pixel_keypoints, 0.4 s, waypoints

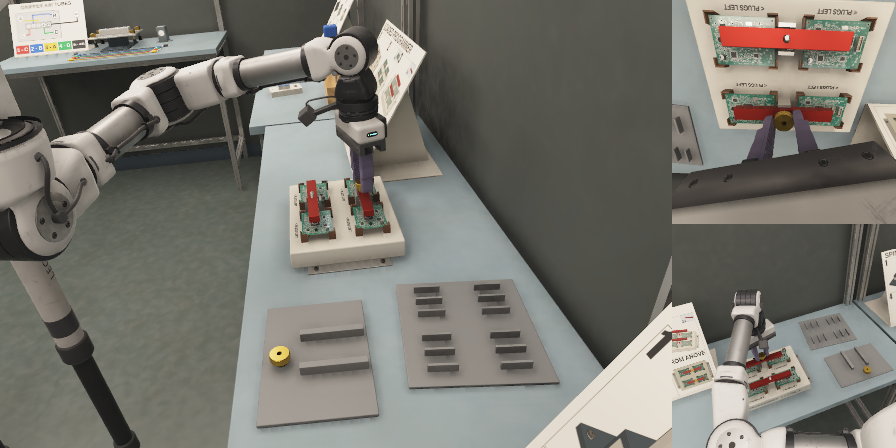R 48 -76 862, 9 85 52, -34 -46 82, 26. Base. Camera 474, -8 -85 -52

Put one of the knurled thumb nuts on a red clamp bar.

R521338501527446494524426507 B500500500
